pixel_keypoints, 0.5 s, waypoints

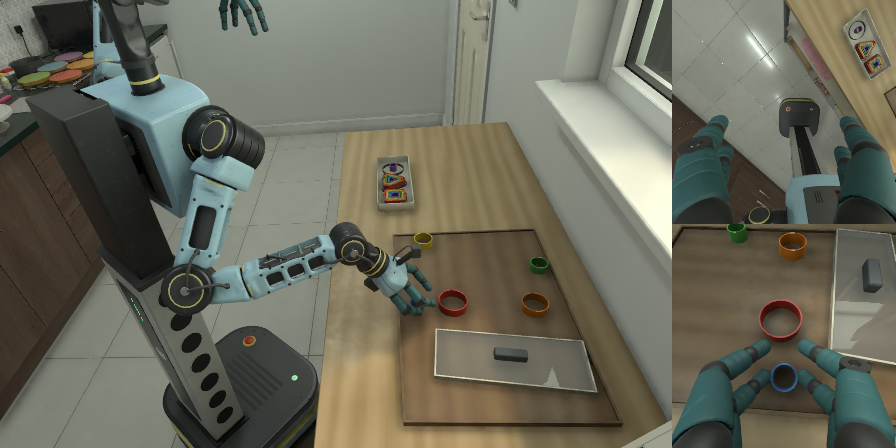R 183 158 971, 72 55 43, 1 61 -79, 27, tips 19 -21 131, 19 22 131, -19 22 131, -19 -22 132. L -250 -538 1241, 10 79 60, 73 35 -59, 112, tips 19 66 131, 19 -66 131, -19 -66 131, -19 66 131. Base. Camera 775, -10 -79 -60

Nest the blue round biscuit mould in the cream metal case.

R561505528592534534599552541t500500500i500500499m500498499r500502499 L398137500423208500394200500 B500500500
